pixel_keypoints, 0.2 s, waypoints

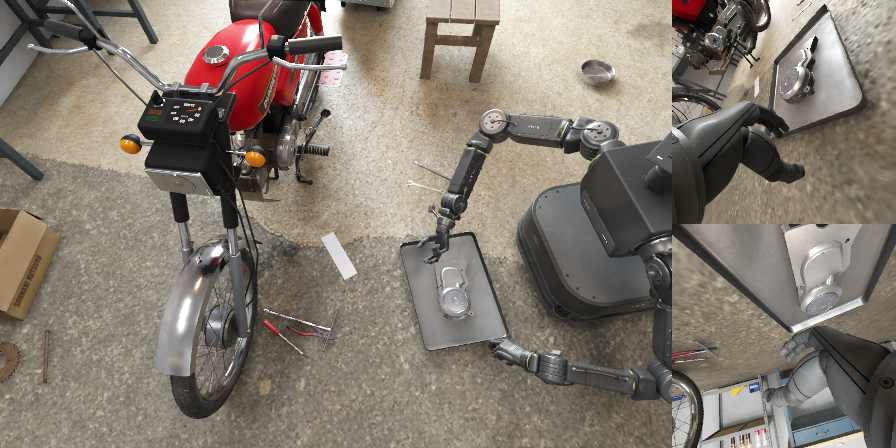R 302 101 1461, -81 54 -24, 44 82 36, 50, tips 13 8 104, 20 71 105, 5 70 105, -8 34 56, -18 33 50. L 531 422 1363, -13 54 83, 61 70 -36, 49, tips 13 -8 104, 20 -70 105, 5 -70 105, -9 -34 56, -18 -33 50. Base. Camera 1551, -7 -47 -88

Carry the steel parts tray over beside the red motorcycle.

R611510503579523519588547514t500500500i500500500m500500500r500501500l500500500 L678672505668706503651675506t500500500i500500500m500500500r500500500l500500500 B500500500
